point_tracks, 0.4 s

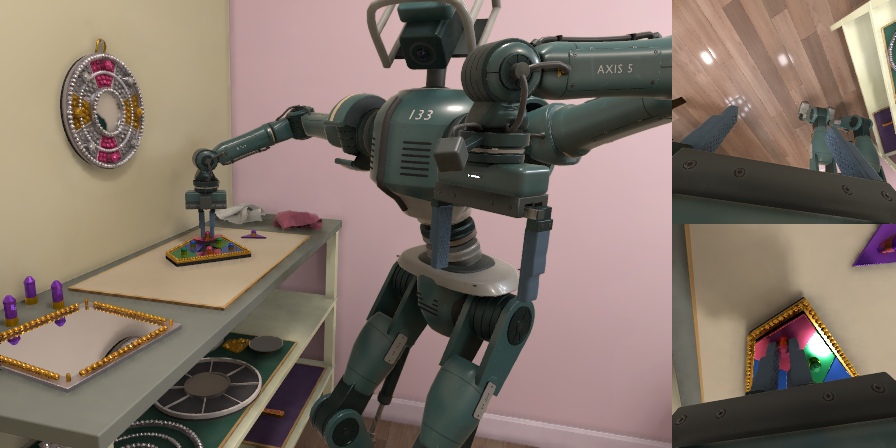R -368 25 1434, -2 97 23, 98 -2 19, 14. L 158 52 547, -3 97 23, -56 -20 80, 110. Base. Camera 407, 3 -97 -23
0: (205.1, 190.3, 1.407)
1: (200.5, 231.8, 1.431)
2: (212.7, 231.5, 1.437)
10: (490.0, 161.0, 0.520)
11: (436.2, 255.7, 0.599)
12: (531.0, 289.5, 0.495)
base: (0.000, 0.000, 0.000)

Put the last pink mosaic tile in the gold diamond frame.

0: (205.1, 193.5, 1.409)
1: (201.2, 234.9, 1.433)
2: (211.6, 234.6, 1.439)
